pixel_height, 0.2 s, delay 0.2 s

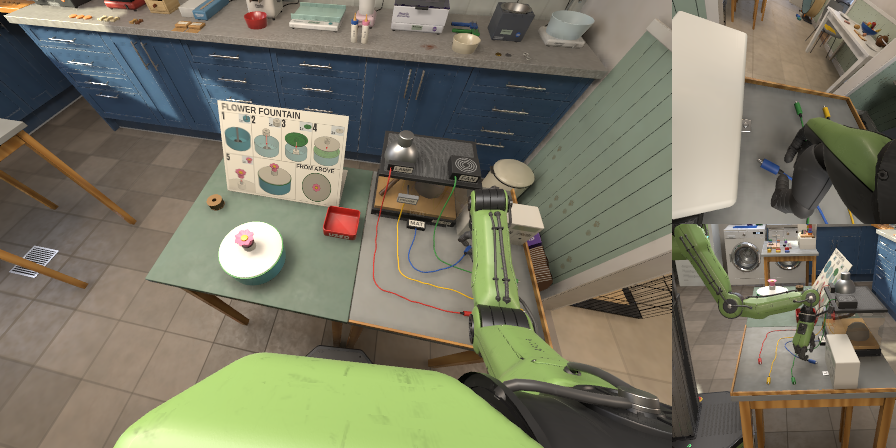R 404 675 337, -17 95 24, 67 30 -68, 10, tips 17 29 107, 18 65 108, 6 44 74, -10 40 66. Base. Camera 704, 0 84 54, 100 0 0

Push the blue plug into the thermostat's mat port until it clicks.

R466249023500500500501t500500501i500500500m500500499r500500500 B500500500
